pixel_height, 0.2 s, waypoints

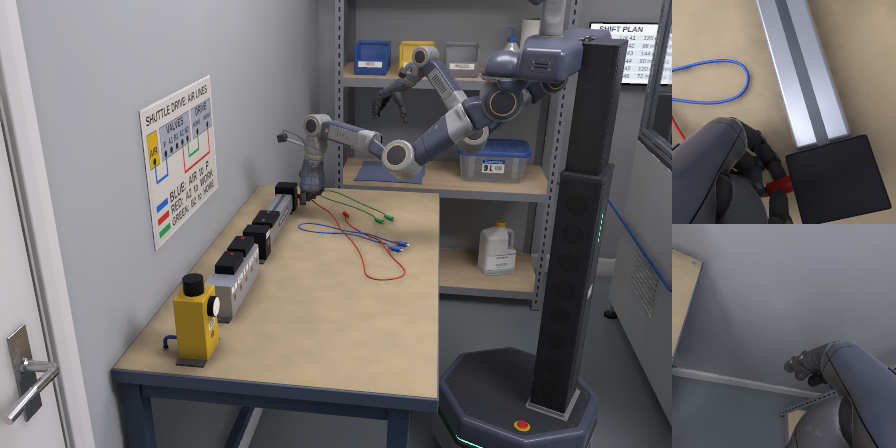R 181 498 2146, 0 100 0, -84 0 54, 96, tips 15 -12 123, 21 106 124, 4 106 125, -13 107 122, -28 104 102. L -107 688 1881, -23 83 51, -7 -54 84, 0, tips 12 -38 104, 18 -59 108, 7 -45 62, -10 -43 55, -22 -42 51. Base. Camera 725, 0 38 92, 100 0 0

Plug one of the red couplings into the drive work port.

R389117227 L301197038500501501500t509476483i506524482m500500500r500501501l500500500 B500500500
